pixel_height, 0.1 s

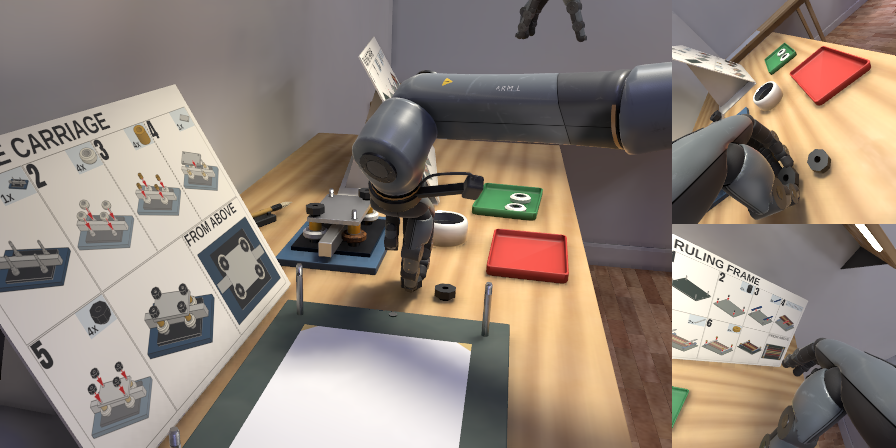R 411 102 1366, 0 100 0, -74 0 68, 96, tips 17 -13 122, 29 106 123, 6 107 125, -18 107 121. L 100 364 825, -1 100 0, -23 0 -97, 19, tips 17 -29 123, 25 -64 124, 6 -65 125, -14 -43 56. Camera 395, 0 34 94, 100 0 0

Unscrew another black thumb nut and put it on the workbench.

R551032293 L412282019499502500485t501487497i500506498m500508497r500500500
